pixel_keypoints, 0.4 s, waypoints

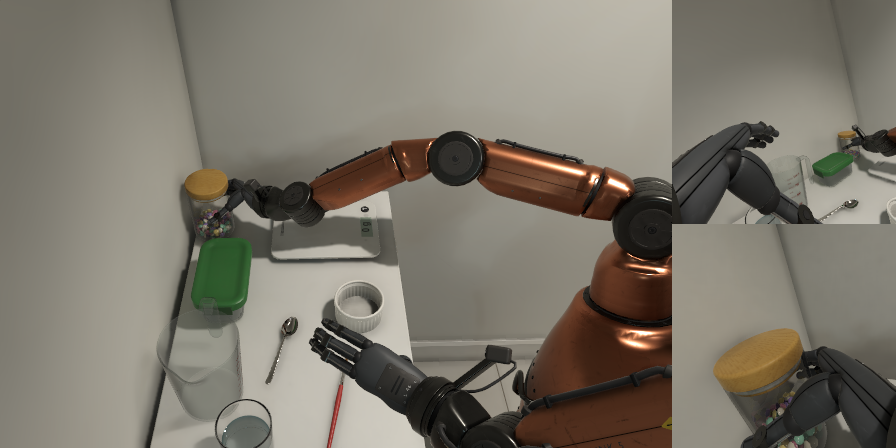R -260 -40 1202, -91 40 11, -20 -66 72, 81, tips 12 -15 101, 18 91 103, 3 91 104, -10 90 101. L 36 153 731, -24 -7 97, 85 46 25, 81, tips 13 22 96, 18 -99 98, 3 -101 98, -11 -102 95. Camera 851, 0 -74 -68

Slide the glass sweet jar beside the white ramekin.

R426434500375485510374454491t501539505i499482504m500490502r500497501 L547651543550679525492606549t500500499i500498499m500499500r500500500
